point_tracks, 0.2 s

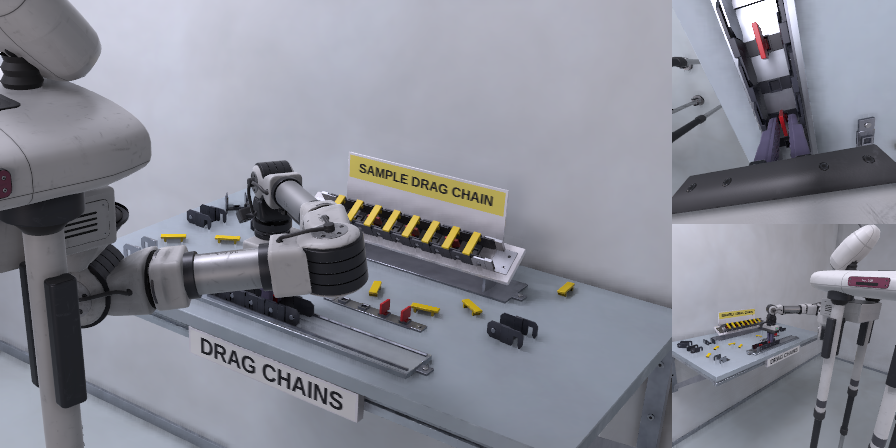R -118 131 1796, -4 93 37, 58 -28 76, 14. Base. Camera 1674, 4 -93 -37
0: (271.3, 234.1, 1.752)
1: (264.5, 298.1, 1.783)
2: (276.3, 291.9, 1.809)
base: (0.000, 0.000, 0.000)

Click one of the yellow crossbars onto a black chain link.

0: (271.1, 232.0, 1.750)
1: (263.4, 296.6, 1.779)
2: (276.9, 289.5, 1.809)
